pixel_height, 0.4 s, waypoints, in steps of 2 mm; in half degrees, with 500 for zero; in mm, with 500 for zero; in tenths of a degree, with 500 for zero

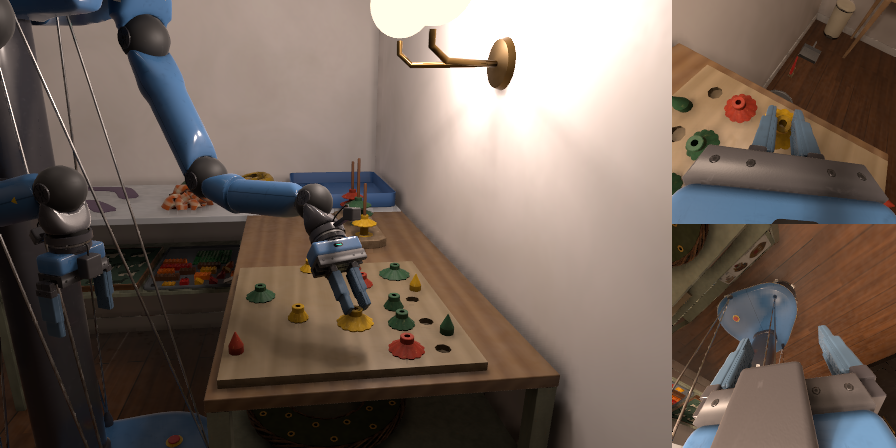R -439 386 721, 0 100 0, -31 0 -95, 94. L 36 367 732, 35 64 -68, -89 0 -46, 23. Base. Camera 1276, 0 29 96, 100 -1 0

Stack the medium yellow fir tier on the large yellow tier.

R081314445 L358251474500470500477 B500500500
